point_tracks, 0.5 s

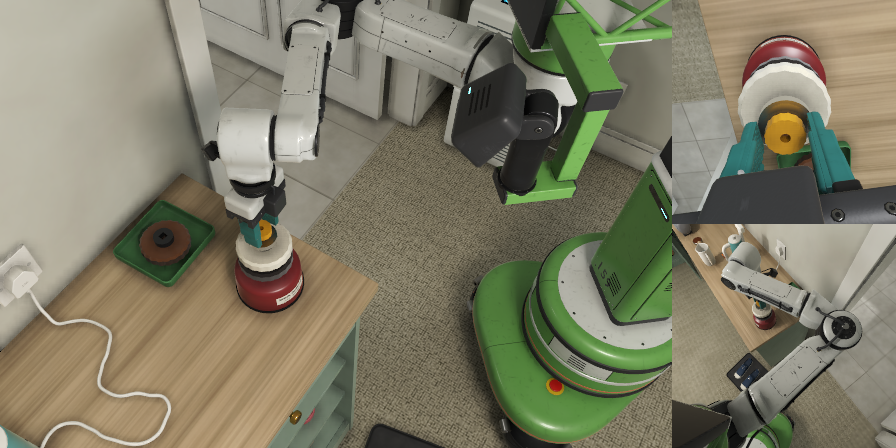R -123 6 1084, 0 57 82, -48 72 -49, 41. Base. Camera 1080, 0 -57 -82
0: (252.9, 182.1, 0.985)
1: (270.2, 213.7, 1.099)
2: (250.4, 240.4, 1.069)
base: (0.000, 0.000, 0.000)

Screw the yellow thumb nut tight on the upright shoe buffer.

0: (252.9, 182.2, 0.985)
1: (258.5, 222.2, 1.090)
2: (262.3, 231.9, 1.079)
